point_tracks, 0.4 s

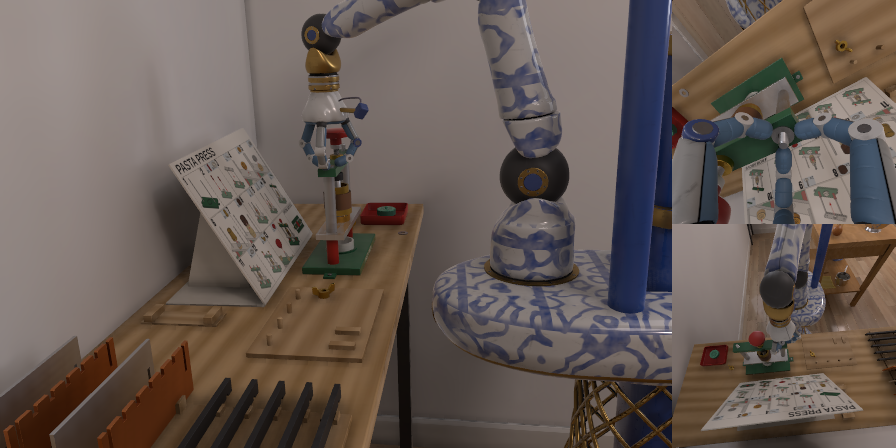R -15 -111 1276, 5 96 29, -95 14 -30, 27, tips 0 -22 132, 18 10 132, -19 10 132. Base. Camera 1273, -5 -96 -29
0: (324.0, 105.0, 1.241)
1: (338.3, 165.3, 1.283)
2: (315.8, 167.9, 1.269)
3: (0.000, -0.022, 0.132)
4: (0.018, 0.010, 0.132)
5: (-0.019, 0.010, 0.132)
base: (0.000, 0.000, 0.000)

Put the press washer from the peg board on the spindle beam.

0: (324.9, 99.4, 1.238)
1: (341.7, 159.8, 1.281)
2: (314.2, 162.9, 1.264)
3: (0.000, -0.026, 0.133)
4: (0.022, 0.013, 0.133)
5: (-0.022, 0.013, 0.133)
